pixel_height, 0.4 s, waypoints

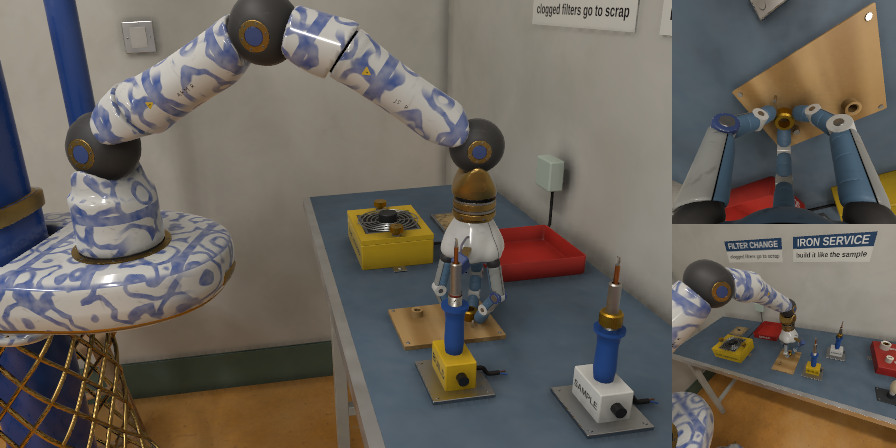R 181 451 805, -1 100 0, -61 0 79, 22, tips 0 -19 147, 17 10 147, -16 9 147. Base. Camera 474, -2 35 94, 100 5 0

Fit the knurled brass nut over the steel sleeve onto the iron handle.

R469305028500500500483t500509496i489493494m510494494 B500500500
